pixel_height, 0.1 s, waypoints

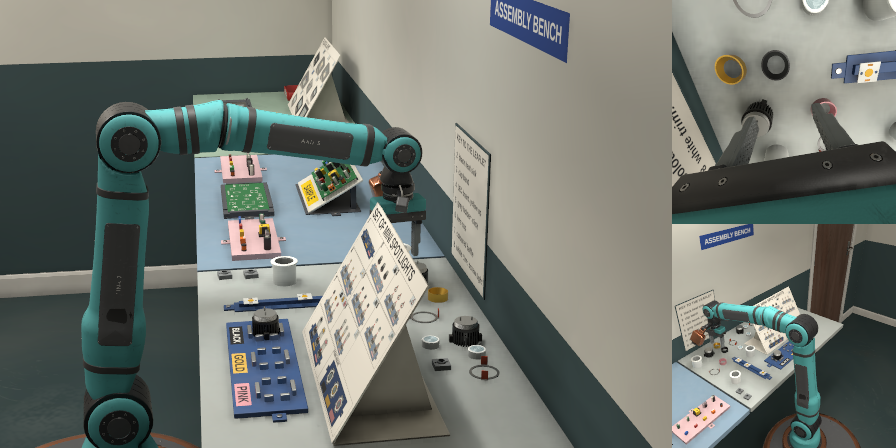R 124 765 2032, 0 100 0, -96 0 -27, 68. Base. Camera 858, 0 33 95, 100 1 0

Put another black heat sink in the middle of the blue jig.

R408249088501496500500 B500501500
